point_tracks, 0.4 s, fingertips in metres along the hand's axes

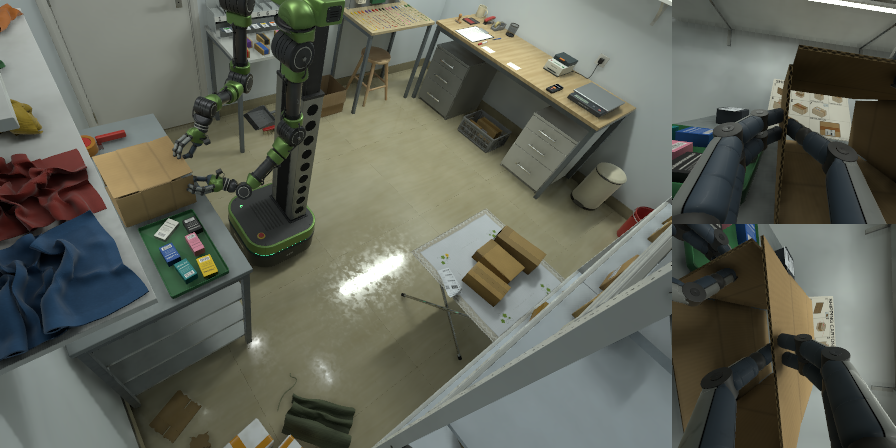R -663 -287 1558, -55 78 -31, -12 -44 -89, 0, tips 0 -14 144, 12 1 144, -12 3 144. L -617 -160 1568, -69 19 -70, -59 -71 38, 0, tips 0 7 144, 12 -7 146, -12 -7 146. Base. Camera 1333, 16 -61 -77
0: (196.1, 134.5, 1.594)
1: (178.4, 156.1, 1.567)
2: (176.0, 153.3, 1.549)
3 thumb: (0.000, -0.014, 0.144)
4 index: (0.012, 0.001, 0.144)
5 middle: (-0.012, 0.003, 0.144)
10: (215.2, 181.9, 1.652)
11: (188.2, 183.5, 1.572)
12: (190.2, 186.7, 1.564)
13 thumb: (0.000, 0.007, 0.144)
14 index: (0.012, -0.007, 0.146)
15 middle: (-0.012, -0.007, 0.146)
base: (0.000, 0.000, 0.000)

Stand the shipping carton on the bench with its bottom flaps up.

0: (195.8, 134.7, 1.595)
1: (178.9, 157.2, 1.574)
2: (175.1, 152.7, 1.545)
3 thumb: (0.000, -0.021, 0.144)
4 index: (0.012, 0.012, 0.145)
5 middle: (-0.012, 0.013, 0.145)
10: (215.2, 181.9, 1.652)
11: (188.2, 183.5, 1.572)
12: (190.3, 186.7, 1.565)
13 thumb: (0.000, -0.023, 0.123)
14 index: (0.012, 0.018, 0.131)
15 middle: (-0.012, 0.021, 0.131)
